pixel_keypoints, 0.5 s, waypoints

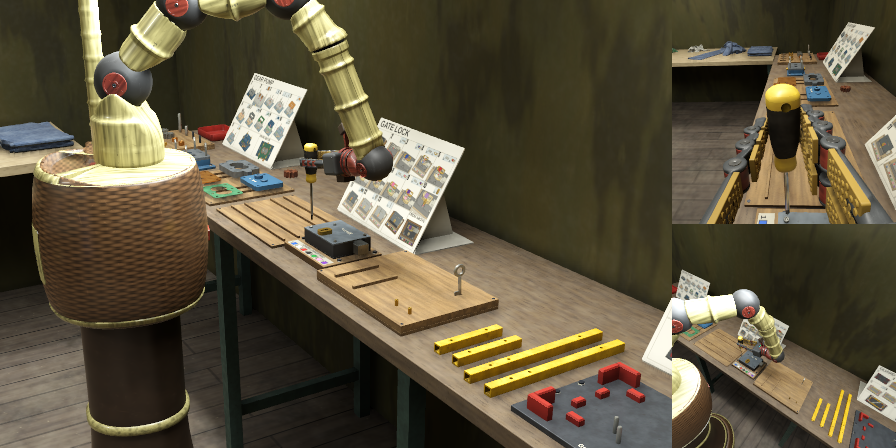R -58 -158 2178, -52 -8 85, 84 -20 50, 32. Base. Camera 801, -1 -94 -33

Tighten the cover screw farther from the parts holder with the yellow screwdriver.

R501411502471411504481409499 B500500500
